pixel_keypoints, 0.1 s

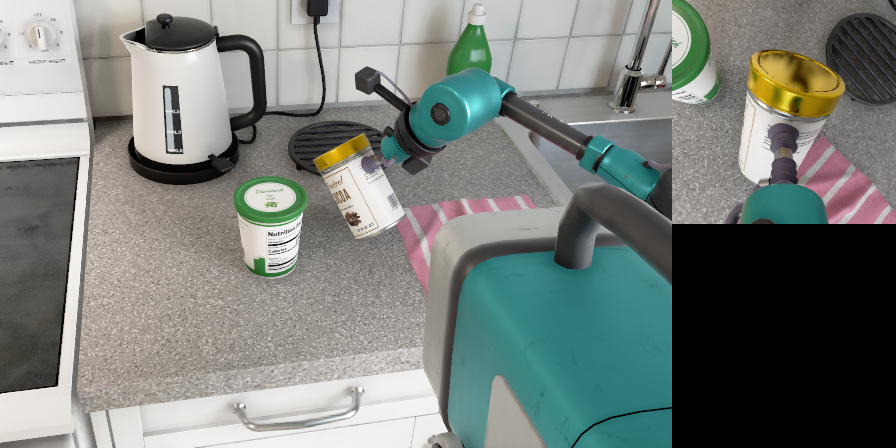R 45 -78 1037, -53 33 78, 33 -77 54, 0. Camera 685, 5 -80 -60

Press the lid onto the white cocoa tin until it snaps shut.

R595377498533424499538408498
